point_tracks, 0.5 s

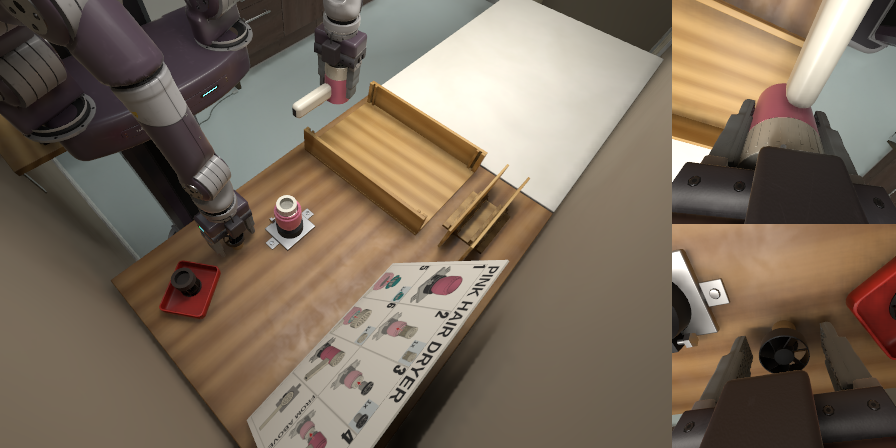R -225 32 740, -5 50 87, -68 62 -39, 72. L 4 -312 750, -5 49 87, -85 -48 22, 58. Base. Camera 1551, 5 -49 -87
0: (219.9, 208.6, 0.636)
1: (249.5, 224.6, 0.759)
2: (216.4, 251.1, 0.722)
10: (340.0, 31.1, 0.646)
11: (322.2, 77.3, 0.759)
12: (351.8, 90.8, 0.742)
base: (0.000, 0.000, 0.000)

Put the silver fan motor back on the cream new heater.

0: (220.1, 208.6, 0.637)
1: (244.7, 228.6, 0.753)
2: (222.1, 246.7, 0.729)
10: (339.9, 30.8, 0.646)
11: (324.0, 78.0, 0.758)
12: (349.9, 89.8, 0.742)
